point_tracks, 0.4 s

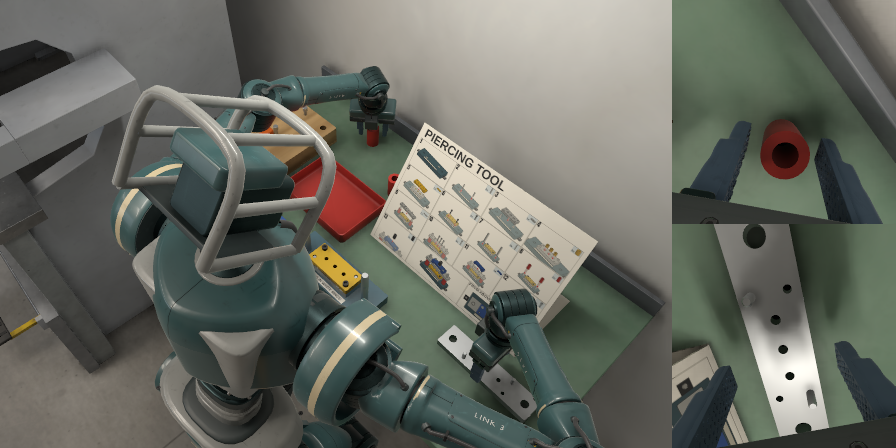R 300 266 1171, 3 60 80, -75 54 -38, 76. L 96 -244 1574, 6 37 93, 99 9 -10, 50. Base. Camera 1160, -2 -60 -80
0: (501.8, 332.1, 1.075)
1: (506.0, 345.5, 1.189)
2: (473.5, 376.4, 1.152)
10: (371.9, 103.8, 1.463)
11: (385.4, 130.3, 1.571)
12: (358.5, 128.2, 1.578)
base: (0.000, 0.000, 0.000)

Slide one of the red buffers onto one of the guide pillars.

0: (501.9, 332.2, 1.075)
1: (506.1, 345.6, 1.189)
2: (473.6, 376.5, 1.152)
10: (371.9, 103.8, 1.462)
11: (377.8, 129.6, 1.572)
12: (366.2, 128.7, 1.575)
